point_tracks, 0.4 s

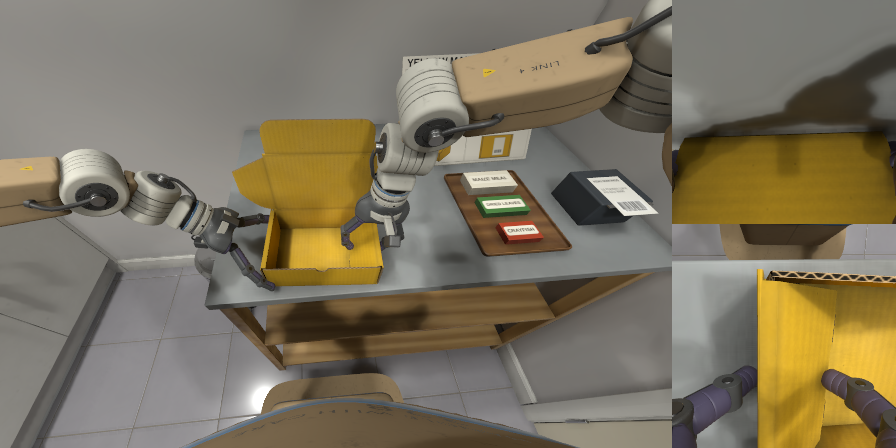R 66 44 537, -13 62 78, -99 -6 -11, 46, tips 0 -27 146, 0 36 147. L -130 58 549, 71 42 57, -3 -78 62, 126, tips 0 79 143, 0 -79 143. Base. Head -5 52. Camera 1304, 0 -62 -79
0: (382.3, 205.5, 0.444)
1: (382.2, 245.0, 0.541)
2: (351.1, 243.4, 0.533)
3: (0.000, -0.027, 0.146)
4: (0.000, 0.036, 0.147)
10: (219.4, 226.9, 0.480)
11: (277.5, 223.2, 0.594)
12: (269.5, 282.2, 0.503)
13: (0.000, 0.079, 0.143)
14: (0.000, -0.079, 0.143)
base: (0.000, 0.000, 0.000)
head: (-0.079, 0.901)

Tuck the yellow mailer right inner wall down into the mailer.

0: (372.6, 207.6, 0.448)
1: (382.0, 245.2, 0.542)
2: (353.7, 246.3, 0.542)
3: (0.000, -0.020, 0.146)
4: (0.000, 0.035, 0.147)
10: (219.4, 226.9, 0.481)
11: (277.4, 223.4, 0.594)
12: (269.4, 282.2, 0.503)
13: (0.000, 0.046, 0.151)
14: (0.000, -0.030, 0.150)
